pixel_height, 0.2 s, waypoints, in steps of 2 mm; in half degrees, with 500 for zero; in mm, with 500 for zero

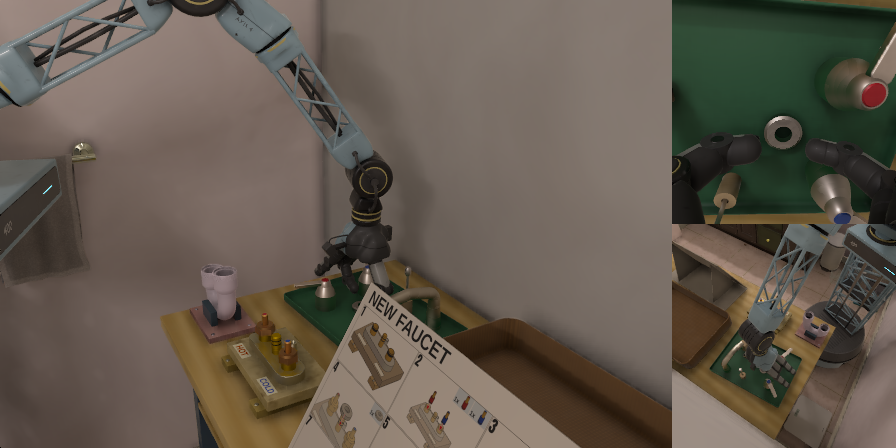R 50 619 1166, -4 100 5, -54 -6 84, 39, tips 0 -33 158, 30 125 157, 0 30 160, -30 124 158. Camera 1453, 0 36 93, 100 1 0

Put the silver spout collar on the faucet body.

R361303408500500500499t500500500i500500500m500500500r500501499
